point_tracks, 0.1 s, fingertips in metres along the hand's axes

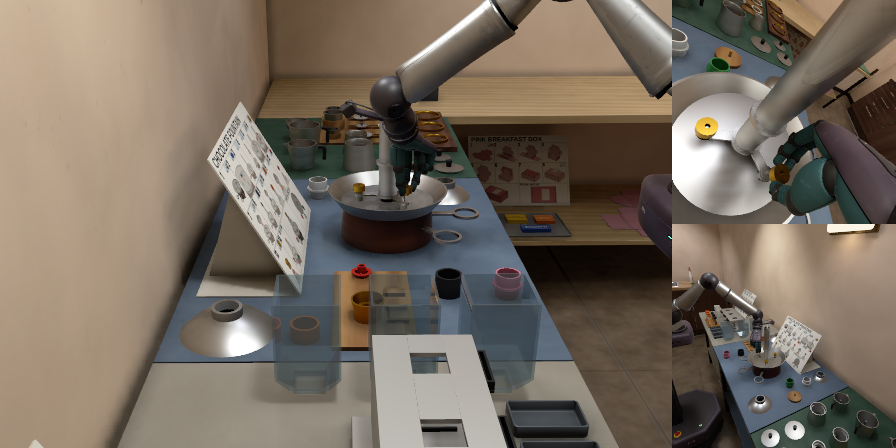R 141 -76 1475, 1 92 39, 48 -34 81, 18, tips 15 30 124, 24 62 125, 6 63 126, -10 43 56, -22 41 51. Base. Camera 642, -1 -92 -39
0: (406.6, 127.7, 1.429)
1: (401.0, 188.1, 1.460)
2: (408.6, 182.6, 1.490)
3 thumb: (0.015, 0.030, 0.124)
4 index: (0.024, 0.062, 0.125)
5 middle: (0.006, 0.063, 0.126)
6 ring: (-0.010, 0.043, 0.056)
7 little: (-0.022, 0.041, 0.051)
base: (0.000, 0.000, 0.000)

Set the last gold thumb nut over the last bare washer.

0: (404.7, 127.7, 1.435)
1: (400.7, 186.8, 1.472)
2: (405.3, 183.5, 1.491)
3 thumb: (0.016, 0.046, 0.119)
4 index: (0.022, 0.054, 0.122)
5 middle: (0.006, 0.055, 0.122)
6 ring: (-0.010, 0.042, 0.056)
7 little: (-0.021, 0.041, 0.052)
